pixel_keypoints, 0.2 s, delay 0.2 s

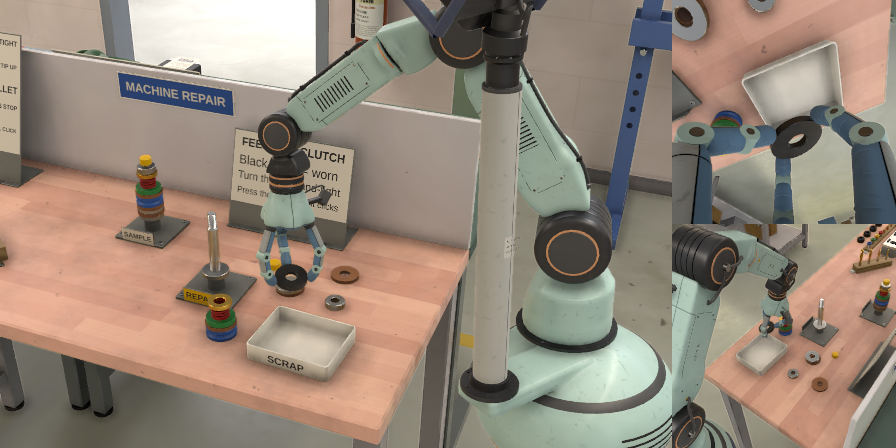R -83 82 1548, 1 94 33, 27 32 -91, 47, tips 0 -17 133, 35 18 149, -34 18 149. Base. Camera 1000, 1 -86 -50

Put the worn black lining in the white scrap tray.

R457539508454621507466639519t500501500i491497499m508498499 B500500500
